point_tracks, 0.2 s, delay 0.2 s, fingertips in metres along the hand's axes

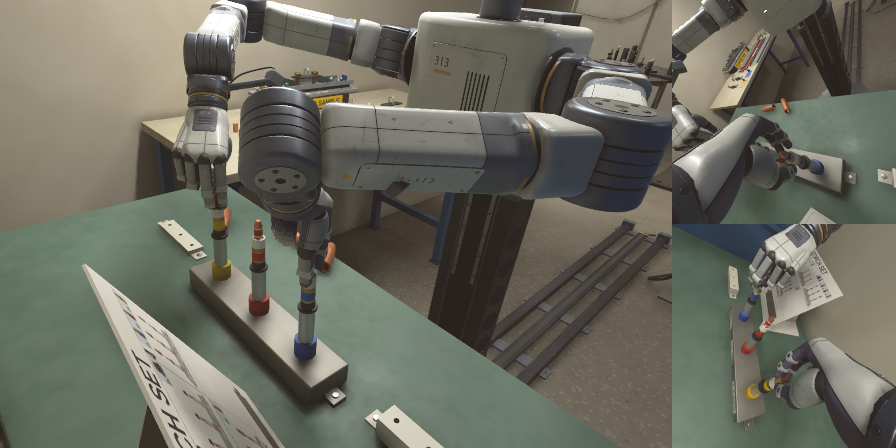R -187 -41 714, -7 88 48, 9 48 -87, 4, tips 14 37 124, 24 55 125, 6 57 125, -10 40 65, -22 40 58. L -34 54 566, -8 87 49, -13 47 -87, 23, tips 15 -28 124, 24 -66 125, 6 -66 125, -10 -40 66, -21 -39 60. Base. Camera 502, 7 -88 -48
0: (211.9, 122.7, 0.656)
1: (217.6, 194.1, 0.724)
2: (215.4, 200.6, 0.703)
3 thumb: (0.014, 0.037, 0.124)
4 index: (0.024, 0.055, 0.125)
5 middle: (0.006, 0.057, 0.125)
6 ring: (-0.010, 0.040, 0.065)
7 little: (-0.022, 0.040, 0.058)
10: (313.6, 178.5, 0.508)
11: (304.8, 276.3, 0.547)
12: (311.1, 257.3, 0.584)
13 thumb: (0.015, -0.028, 0.124)
14 index: (0.024, -0.066, 0.125)
15 middle: (0.006, -0.066, 0.125)
16 ring: (-0.010, -0.040, 0.066)
17 little: (-0.021, -0.039, 0.060)
base: (0.000, 0.000, 0.000)

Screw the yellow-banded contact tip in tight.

0: (212.4, 122.9, 0.656)
1: (221.5, 195.5, 0.721)
2: (212.3, 199.7, 0.705)
3 thumb: (0.017, 0.044, 0.121)
4 index: (0.023, 0.052, 0.123)
5 middle: (0.006, 0.052, 0.123)
6 ring: (-0.010, 0.040, 0.060)
7 little: (-0.021, 0.040, 0.054)
10: (313.6, 178.4, 0.508)
11: (304.8, 276.2, 0.547)
12: (311.1, 257.1, 0.585)
15 middle: (0.007, -0.065, 0.125)
